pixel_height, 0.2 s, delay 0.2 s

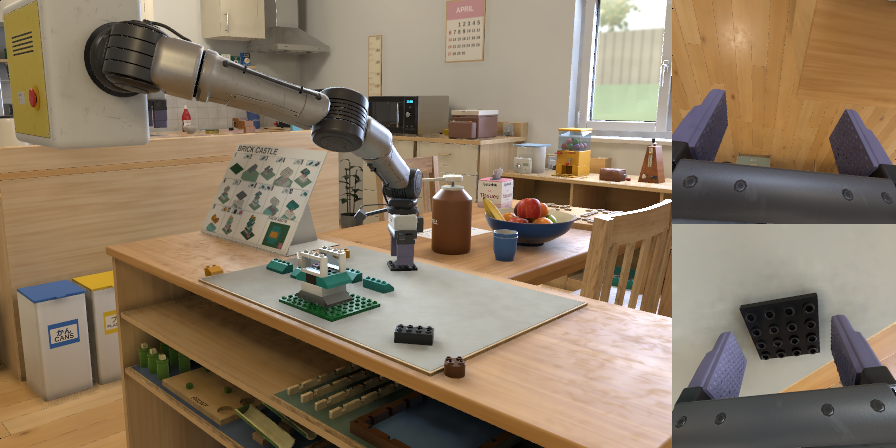R 154 376 1476, 0 100 -1, -7 0 100, 78. L -548 80 1932, 0 100 0, 62 0 -78, 94. Base. Camera 413, 0 20 98, 100 1 0

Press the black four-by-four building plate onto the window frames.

R401257031500500500500 L152122334 B500500500
